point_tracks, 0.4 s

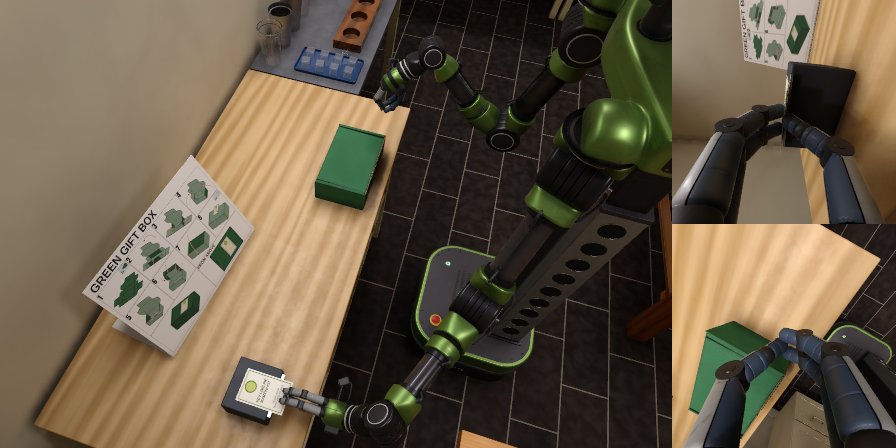R 154 -373 1520, -22 45 86, 94 -12 31, 0, tips 0 -5 145, 12 3 146, -12 5 146. L -111 400 1102, -95 -27 13, -3 52 85, 0, tips 0 6 145, 12 -7 146, -12 -7 146. Base. Camera 2089, 3 -52 -85
0: (396.2, 78.4, 1.417)
1: (380.6, 105.5, 1.517)
2: (386.4, 105.2, 1.523)
3: (0.000, -0.005, 0.145)
4: (0.012, 0.003, 0.146)
5: (-0.012, 0.005, 0.146)
10: (336.5, 413.9, 1.086)
11: (287.0, 397.7, 1.111)
12: (286.5, 395.9, 1.094)
13: (0.000, 0.006, 0.145)
14: (0.012, -0.007, 0.146)
15: (-0.012, -0.007, 0.146)
base: (0.000, 0.000, 0.000)

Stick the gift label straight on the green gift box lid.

0: (396.4, 78.3, 1.417)
1: (380.8, 105.4, 1.517)
2: (386.6, 105.1, 1.523)
3: (0.000, -0.005, 0.144)
4: (0.012, 0.002, 0.146)
5: (-0.012, 0.004, 0.145)
10: (341.0, 413.0, 1.062)
11: (290.3, 396.6, 1.087)
12: (289.8, 394.6, 1.070)
13: (0.000, -0.004, 0.140)
14: (0.012, 0.001, 0.143)
15: (-0.012, 0.001, 0.143)
